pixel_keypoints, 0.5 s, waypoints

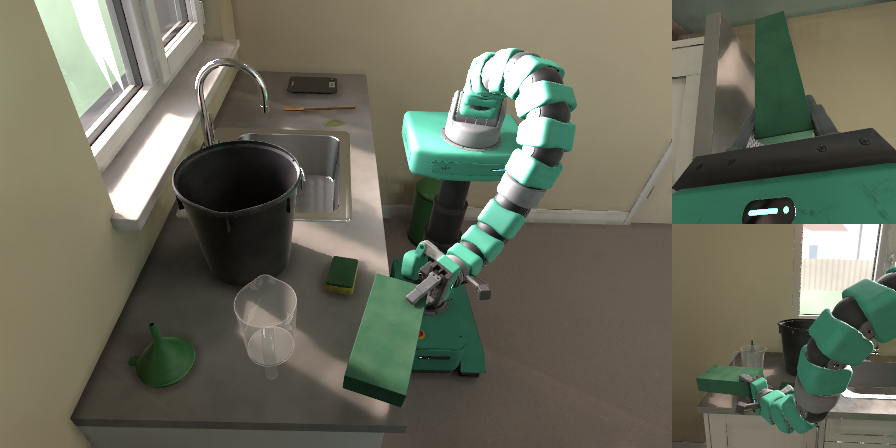R 150 168 878, -75 47 -48, 5 -67 -74, 56. Camera 799, 3 -76 -65

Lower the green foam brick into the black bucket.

R588495440548562448556540438
